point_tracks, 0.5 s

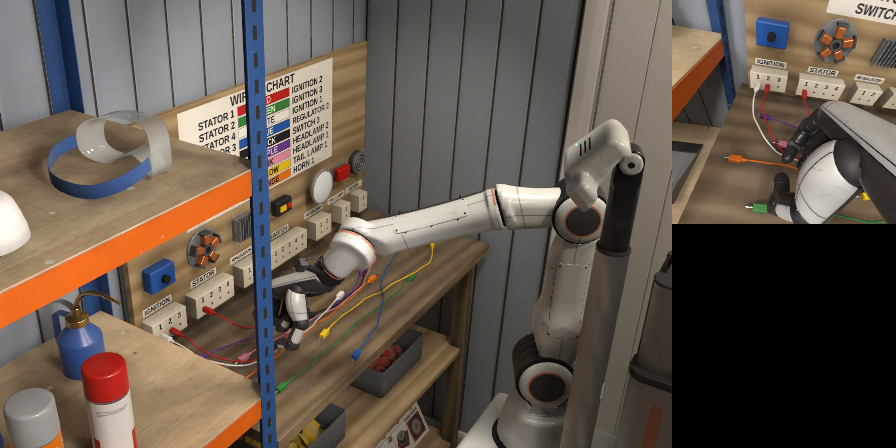R -127 251 1588, -24 96 10, -67 -24 71, 5, tips 25 48 155, 26 86 157, 9 62 106, -14 57 94, -30 55 85. Base. Camera 1011, 1 -89 -45
0: (286.7, 289.6, 1.576)
1: (276.5, 347.8, 1.579)
2: (269.1, 343.5, 1.597)
3: (0.025, 0.048, 0.155)
4: (0.026, 0.086, 0.157)
5: (0.009, 0.062, 0.106)
6: (-0.014, 0.057, 0.094)
7: (-0.030, 0.055, 0.085)
base: (0.000, 0.000, 0.000)

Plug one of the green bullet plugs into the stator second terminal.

0: (299.5, 305.8, 1.577)
1: (293.4, 364.5, 1.580)
2: (283.1, 361.1, 1.591)
4: (0.025, 0.086, 0.157)
7: (-0.030, 0.055, 0.084)
